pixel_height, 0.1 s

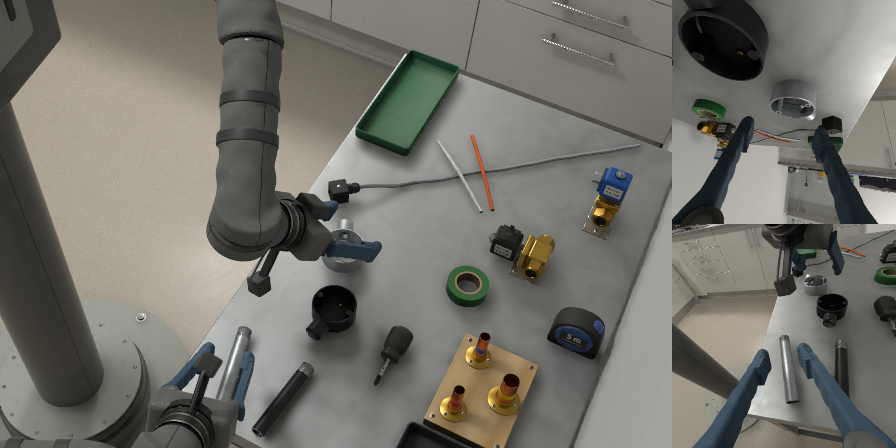R -107 1055 576, 19 51 84, 97 1 -23, 38. L 56 1049 793, 55 69 47, -65 0 76, 81. Camera 1118, 3 79 61, 100 -4 0

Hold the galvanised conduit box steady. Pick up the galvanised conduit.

R226362061499498499500 L346232066503475497500
